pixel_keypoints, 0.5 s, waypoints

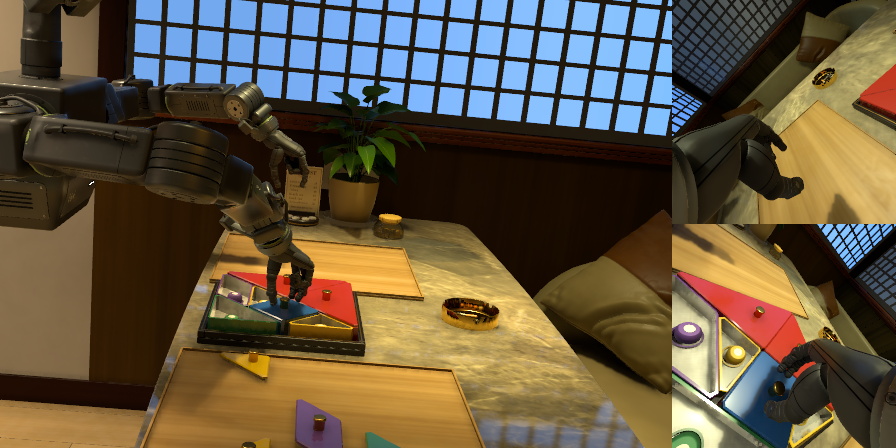R -91 129 1450, -10 97 24, 67 -11 73, 39, tips 13 14 104, 20 64 105, 5 66 106, -9 33 55, -18 34 49. L -100 -90 1789, 0 97 24, -100 1 -2, 25, tips 12 -13 104, 13 -66 105, 5 -37 62, -8 -34 55, -18 -33 50. Base. Camera 539, 10 -97 -23

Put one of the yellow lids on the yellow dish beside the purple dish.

R453491435433598435458591437t500500500i500500500m500498500r500500500l500499501 L453356500444438500463437500t500500500i500500500m500500500l500500500 B500500500
